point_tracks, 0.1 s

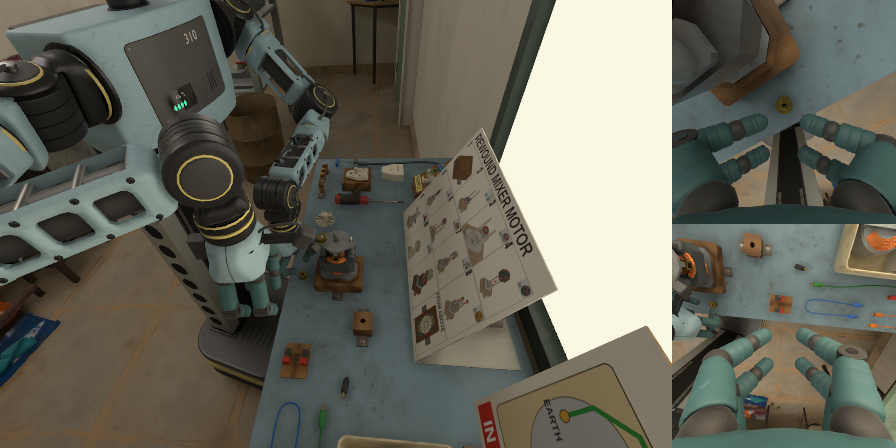R -106 100 436, 8 71 70, 2 70 -72, 24, tips 19 -20 131, 19 20 131, -19 21 131, -19 -20 131. L -98 100 749, 7 71 70, -61 59 -53, 27, tips 19 21 109, 19 -22 109, -19 -22 109, -19 22 109. Base. Camera 619, -7 -71 -70
0: (233.2, 235.2, 0.352)
1: (261.6, 280.8, 0.452)
2: (256.7, 308.1, 0.420)
3: (0.019, -0.020, 0.131)
4: (0.019, 0.020, 0.131)
5: (-0.019, 0.021, 0.131)
6: (-0.019, -0.020, 0.131)
10: (285.1, 230.0, 0.665)
11: (287.6, 271.1, 0.736)
12: (300.9, 258.3, 0.761)
13: (0.019, 0.021, 0.109)
14: (0.019, -0.022, 0.109)
15: (-0.019, -0.022, 0.109)
16: (-0.019, 0.022, 0.109)
base: (0.000, 0.000, 0.000)

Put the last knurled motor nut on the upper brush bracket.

0: (233.3, 235.1, 0.353)
1: (261.6, 280.8, 0.452)
2: (256.7, 308.0, 0.420)
3: (0.019, -0.020, 0.130)
6: (-0.019, -0.021, 0.131)
10: (285.8, 232.4, 0.670)
11: (288.3, 272.9, 0.742)
12: (301.4, 260.1, 0.767)
13: (0.019, 0.022, 0.109)
15: (-0.019, -0.021, 0.110)
